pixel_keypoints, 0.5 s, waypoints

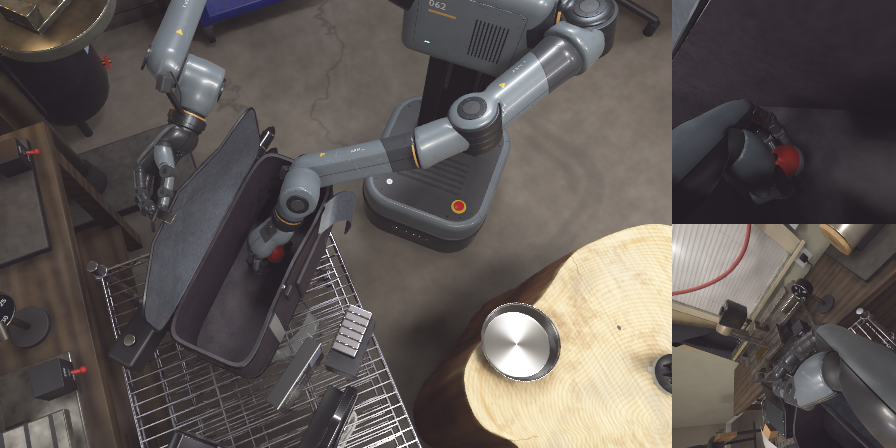R -289 -33 941, 19 93 -32, -85 32 42, 9, tips 18 43 122, 25 59 123, 6 77 124, -14 63 120. L -137 63 1264, 16 46 88, 89 -46 7, 42, tips 17 -17 124, 26 -75 125, 6 -75 125, -15 -76 121. Camera 1219, -3 -39 -92

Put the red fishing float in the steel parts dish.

R320376504331468506322474502t503517492i499493498m500493498r500500500 L423505500446534500429548501t500499500i500502500m500506500r500510500
